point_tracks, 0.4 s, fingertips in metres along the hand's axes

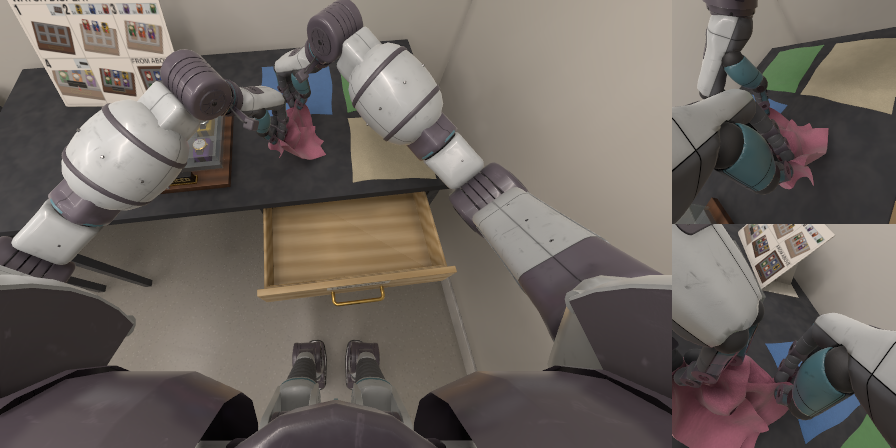R -105 -333 743, -1 40 92, -77 -59 25, 0, tips 22 52 150, 30 71 154, 6 69 153. L -156 -225 695, 1 40 92, -50 80 -35, 0, tips 20 -50 152, 29 -68 155, 6 -66 152. Base. Head 0 66. Camera 1522, 0 -41 -91
0: (290.3, 60.0, 0.633)
1: (299.3, 103.4, 0.741)
2: (294.0, 99.9, 0.746)
3 thumb: (0.022, 0.052, 0.150)
4 index: (0.030, 0.071, 0.154)
5 middle: (0.006, 0.069, 0.153)
10: (262.6, 96.4, 0.585)
11: (272.2, 137.9, 0.692)
12: (276.6, 132.6, 0.699)
13 thumb: (0.020, -0.050, 0.152)
14 index: (0.029, -0.068, 0.155)
15 middle: (0.006, -0.066, 0.152)
base: (0.000, 0.000, 0.000)
head: (0.000, 1.150)

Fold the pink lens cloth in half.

0: (291.3, 57.3, 0.624)
1: (300.2, 101.6, 0.732)
2: (295.0, 98.0, 0.737)
3 thumb: (0.024, 0.069, 0.143)
4 index: (0.029, 0.058, 0.148)
5 middle: (0.007, 0.065, 0.151)
10: (260.7, 92.9, 0.577)
11: (270.6, 135.6, 0.683)
12: (275.3, 130.3, 0.690)
13 thumb: (0.025, -0.072, 0.143)
14 index: (0.029, -0.052, 0.148)
15 middle: (0.007, -0.062, 0.150)
head: (-0.003, 1.151)
